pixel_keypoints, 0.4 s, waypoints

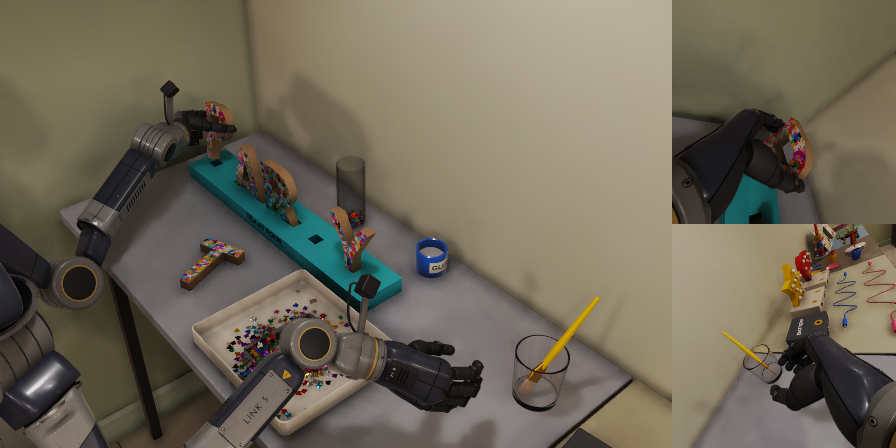R 179 196 1085, 65 0 76, 68 45 -58, 32, tips 15 23 124, 21 71 125, 4 70 125, -12 71 122, -28 73 109. L -256 -217 1624, 75 -8 65, 64 33 -70, 83, tips 15 2 125, 24 -97 127, 6 -94 126, -10 -43 56, -22 -42 51. Base. Camera 926, -2 -80 -59

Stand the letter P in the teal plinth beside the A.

R575719500608685501637717499t500500500m500499500r500500500l500500500 L335356507394363511372349504t500490501i500502500m500509500r500500500l500500500 B500500500
